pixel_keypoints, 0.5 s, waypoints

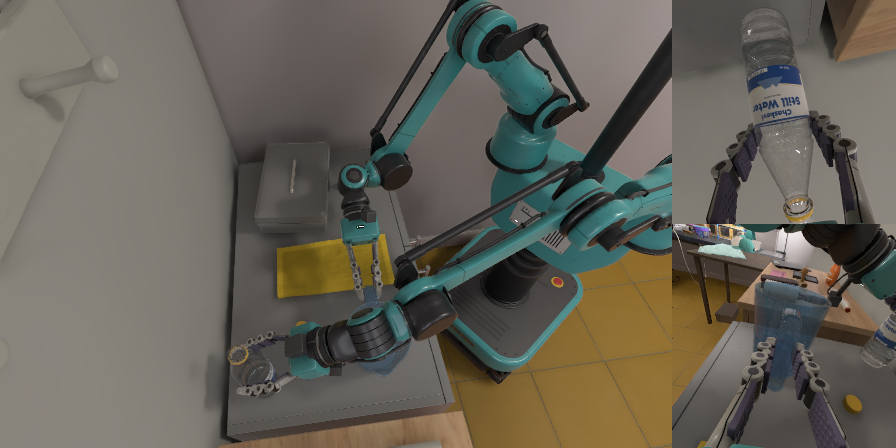R 71 143 802, 13 95 -27, -99 13 -2, 22. L -164 270 694, -86 36 36, 10 81 -58, 62. Camera 868, -6 -58 -81

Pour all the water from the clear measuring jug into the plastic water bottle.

R525441445535524486525526487 L474653475420711478420649475
